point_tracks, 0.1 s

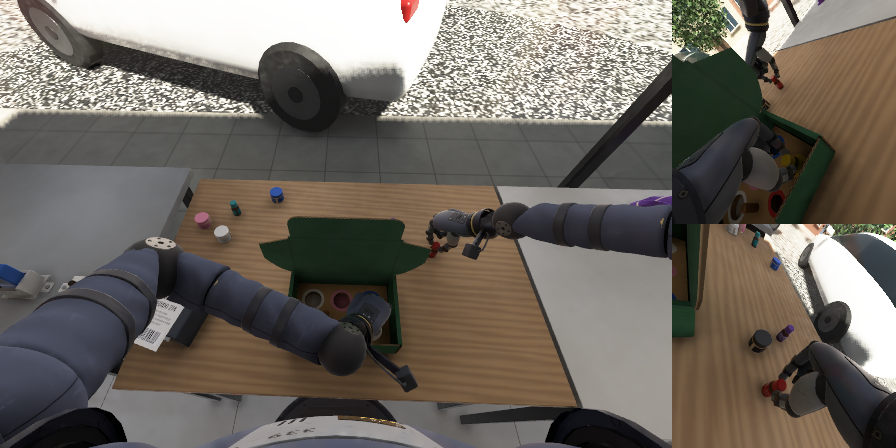R 265 53 765, 0 58 81, -68 -60 43, 7, tips 15 30 125, 15 61 126, 6 43 74, -10 40 66, -21 39 59. L 81 225 633, 2 56 83, -53 71 -47, 6, tips 15 -33 124, 15 -61 125, 7 -45 62, -10 -42 56, -22 -42 51. Base. Head 0 54. Camera 706, 0 -58 -81
0: (450.0, 215.8, 0.668)
1: (439.7, 246.5, 0.760)
2: (431.1, 240.0, 0.771)
3: (0.015, 0.030, 0.125)
4: (0.015, 0.061, 0.126)
5: (0.006, 0.043, 0.074)
6: (-0.010, 0.040, 0.066)
7: (-0.021, 0.039, 0.059)
10: (377.6, 308.8, 0.533)
11: (369.3, 331.5, 0.627)
12: (374.9, 321.2, 0.639)
13: (0.015, -0.033, 0.124)
14: (0.015, -0.061, 0.125)
15: (0.007, -0.045, 0.062)
16: (-0.010, -0.042, 0.056)
17: (-0.022, -0.042, 0.051)
base: (0.000, 0.000, 0.000)
head: (0.001, 0.950)

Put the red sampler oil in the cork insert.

0: (450.0, 215.8, 0.668)
1: (438.5, 245.6, 0.761)
2: (432.3, 240.9, 0.770)
3: (0.016, 0.034, 0.124)
4: (0.016, 0.056, 0.124)
5: (0.006, 0.044, 0.074)
6: (-0.009, 0.040, 0.066)
7: (-0.021, 0.039, 0.060)
10: (377.7, 308.8, 0.534)
11: (370.0, 330.2, 0.628)
12: (374.3, 322.2, 0.638)
13: (0.016, -0.045, 0.121)
14: (0.017, -0.049, 0.122)
17: (-0.021, -0.041, 0.051)
head: (0.000, 0.948)
